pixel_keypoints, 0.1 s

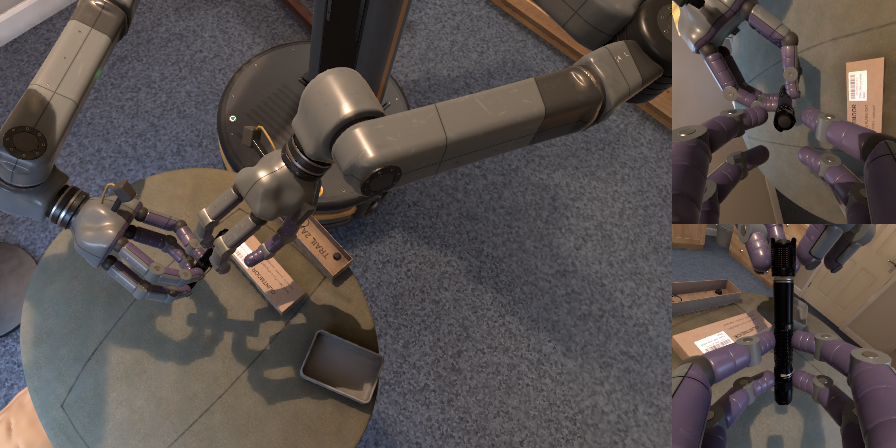R -220 75 809, 81 51 28, -11 60 -79, 11, tips 23 -15 175, 22 15 175, -22 16 175, -22 -18 175. L -145 34 748, -58 60 55, 62 -12 78, 31, tips 22 25 176, 22 -25 176, -22 -24 176, -22 25 176. Camera 894, 10 -38 -92

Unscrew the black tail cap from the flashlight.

R282513500357566494353579505t500524488i499465480m499462478r499535482 L440454500408530498383539502t500497500i500502500m500500500r500498500
